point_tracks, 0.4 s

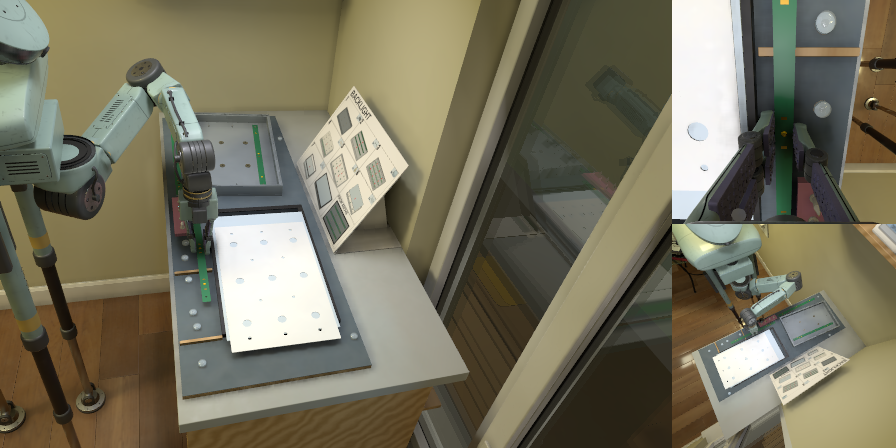R -330 50 1273, -12 79 60, -95 7 -29, 17. Base. Camera 913, 13 -77 -63
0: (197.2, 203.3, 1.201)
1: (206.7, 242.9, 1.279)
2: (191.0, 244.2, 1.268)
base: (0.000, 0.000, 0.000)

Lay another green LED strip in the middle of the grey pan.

0: (198.8, 185.8, 1.194)
1: (206.4, 226.6, 1.271)
2: (194.3, 227.4, 1.263)
